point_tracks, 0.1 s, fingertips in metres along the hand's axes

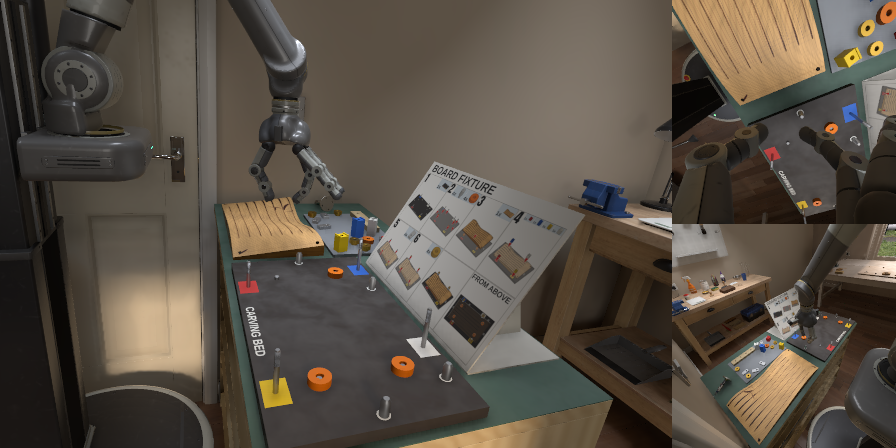R -120 -70 918, -5 96 27, 99 8 -10, 41, tips 0 -34 176, 30 125 157, 0 31 178, -30 125 157. Base. Camera 407, 9 -94 -32
0: (283.7, 138.8, 0.886)
1: (269.6, 191.2, 0.921)
2: (295.8, 193.2, 0.915)
3 thumb: (0.000, -0.034, 0.176)
4 index: (0.030, 0.125, 0.157)
5 middle: (0.000, 0.031, 0.178)
6 ring: (-0.030, 0.125, 0.157)
base: (0.000, 0.000, 0.000)

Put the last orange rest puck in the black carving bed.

0: (305.6, 138.2, 0.930)
1: (290.7, 188.1, 0.965)
2: (315.8, 190.3, 0.959)
4 index: (0.030, 0.124, 0.157)
